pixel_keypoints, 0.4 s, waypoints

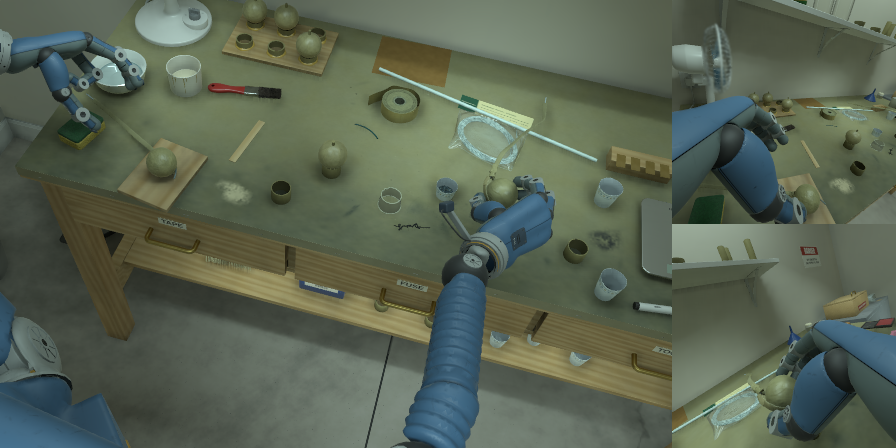R 355 -62 1458, -2 -35 94, 97 -24 -7, 60, tips 26 28 198, 42 114 200, 11 114 199, -19 68 91. L -476 -263 1458, 57 67 48, -45 74 -49, 110, tips 26 -7 198, 42 -142 200, 11 -143 200, -18 -64 106. Camera 1246, 7 -59 -80

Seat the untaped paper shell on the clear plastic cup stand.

R587453513566429510595417509t501510499i499494499m500496499r500499500 L234248500256346499295283501t500500500i500500500m500500500r500500500
